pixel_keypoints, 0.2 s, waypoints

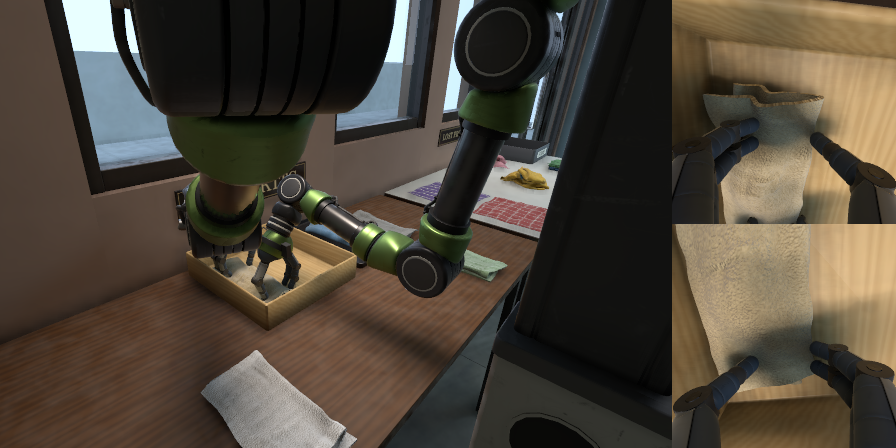R -144 155 904, -4 91 41, 65 -29 70, 56, tips 0 -37 146, 12 36 147, -12 36 147. L -262 111 991, -4 91 41, 65 -28 70, 55, tips 0 37 145, 12 -35 146, -12 -35 146. Base. Camera 546, 4 -91 -41

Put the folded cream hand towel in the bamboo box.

R439528501429602503451586497t500502500i500497500m500497500 L398500500412555498391568504t500496500i500501501m500501500 B500500500
